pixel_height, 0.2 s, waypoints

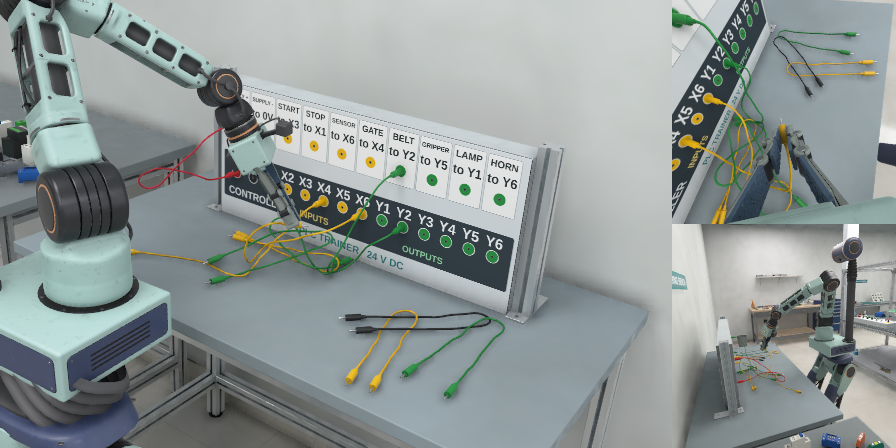R -52 630 1429, 49 87 -4, -7 -1 -100, 11. Base. Camera 796, 2 41 91, 100 -6 0

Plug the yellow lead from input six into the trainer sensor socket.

R293205181501481500489
